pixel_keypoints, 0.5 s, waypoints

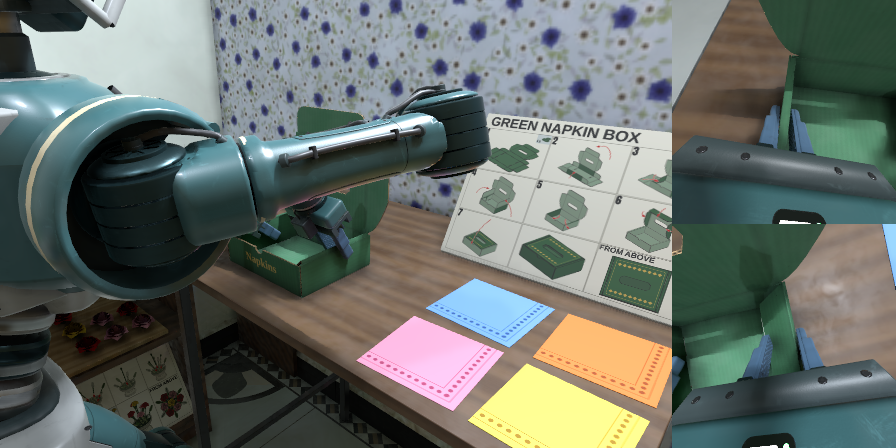R 3 44 885, 38 67 64, 71 23 -66, 35. L -139 16 1022, 49 38 79, 69 38 -61, 14. Base. Camera 421, -1 -93 -37

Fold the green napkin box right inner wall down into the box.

R469490504496547496510553508 L397486505438521508430512504 B500500500
